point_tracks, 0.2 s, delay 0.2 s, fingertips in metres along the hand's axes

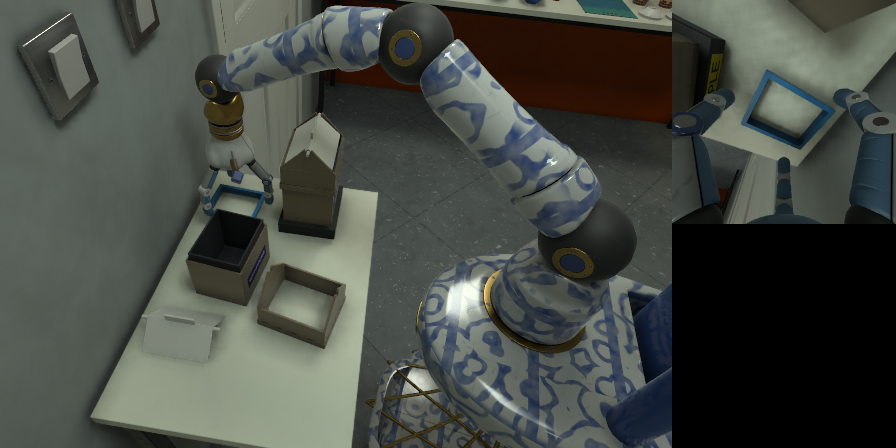R -205 -65 869, -6 68 73, -98 -19 10, 121, tips 0 -68 147, 59 34 147, -59 34 147. Camera 656, 6 -67 -74
0: (228.2, 143.8, 0.781)
1: (268.4, 197.5, 0.862)
2: (203.2, 185.2, 0.876)
3 thumb: (0.000, -0.068, 0.147)
4 index: (0.059, 0.034, 0.147)
5 middle: (-0.059, 0.034, 0.147)

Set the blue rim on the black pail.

0: (229.7, 146.0, 0.788)
1: (269.0, 199.3, 0.869)
2: (204.6, 186.6, 0.883)
4 index: (0.059, 0.034, 0.146)
5 middle: (-0.059, 0.034, 0.146)
